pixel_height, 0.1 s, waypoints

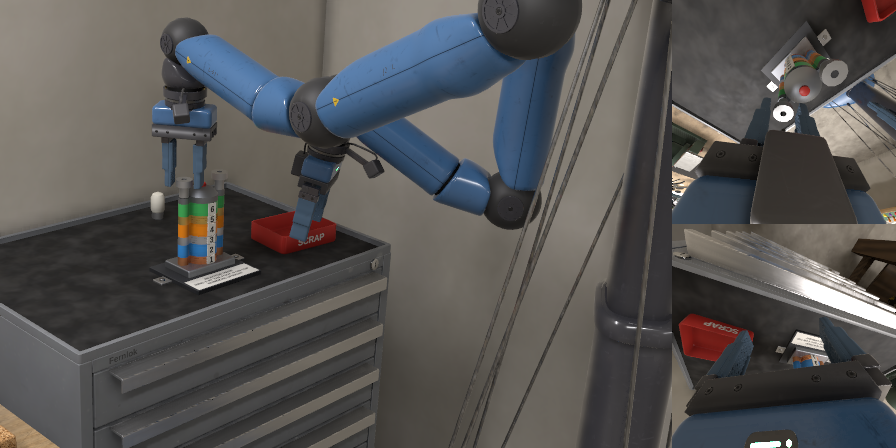R -10 607 1648, -19 98 3, -22 -1 -98, 94. L -214 533 1619, 1 100 0, 99 -1 -12, 37. Base. Camera 705, 2 35 94, 100 -6 0

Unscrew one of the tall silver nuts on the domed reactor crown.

R306222097500500498500 L183178172500560500500 B500500500
